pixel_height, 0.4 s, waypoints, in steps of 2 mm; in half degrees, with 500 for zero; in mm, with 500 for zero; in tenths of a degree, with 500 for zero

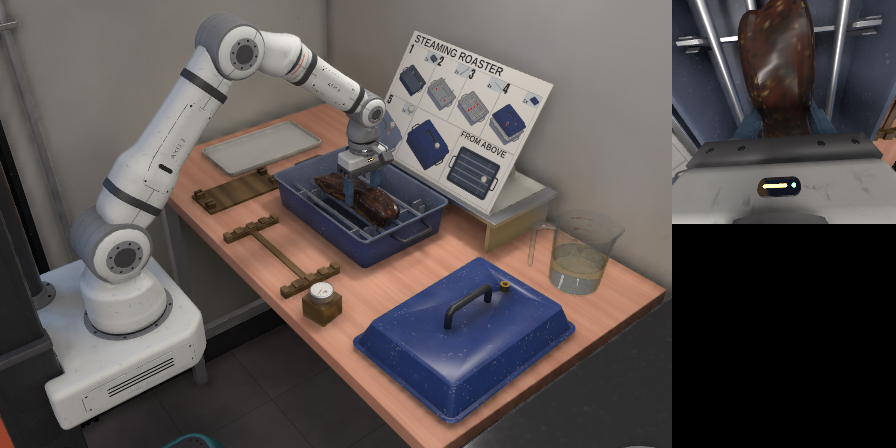R 46 850 1329, -3 100 2, -80 -1 -60, 62. Base. Camera 1781, -1 57 82, 100 2 0

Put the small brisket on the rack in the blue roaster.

R361197462500500500496
